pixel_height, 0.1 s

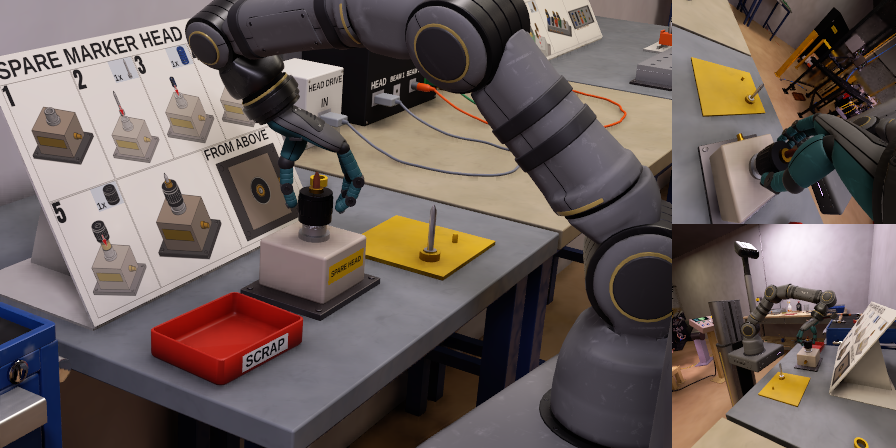R 0 425 1192, 1 100 0, 100 -1 -2, 43, tips 13 11 104, 20 67 105, 5 67 105. Base. Camera 536, 2 36 93, 100 -5 0

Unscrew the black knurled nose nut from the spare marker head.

R315198112500500501500t500500500i500500500m500500500 B500500500
